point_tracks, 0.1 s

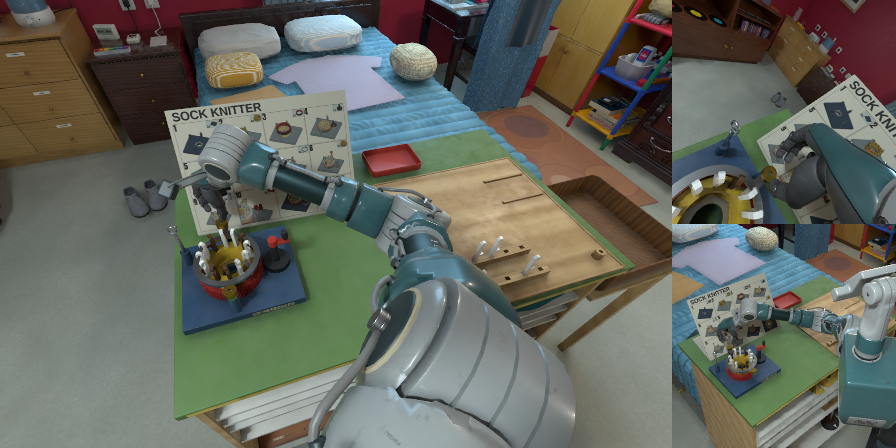R -259 -30 719, -1 67 74, -70 -53 47, 30, tips 15 24 124, 24 69 125, 6 69 125, -10 40 66, -21 39 60. Base. Head -60 48. Camera 648, 0 -67 -74
0: (198.7, 165.1, 0.629)
1: (221.6, 215.3, 0.707)
2: (209.2, 203.5, 0.730)
3: (0.015, 0.024, 0.124)
4: (0.024, 0.069, 0.125)
5: (0.006, 0.069, 0.125)
6: (-0.010, 0.040, 0.066)
7: (-0.021, 0.039, 0.060)
base: (0.000, 0.000, 0.000)
head: (-1.047, 0.833)

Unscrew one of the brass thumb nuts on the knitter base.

0: (202.5, 176.0, 0.648)
1: (224.5, 223.7, 0.726)
2: (212.3, 211.8, 0.749)
6: (-0.010, 0.041, 0.066)
7: (-0.021, 0.039, 0.059)
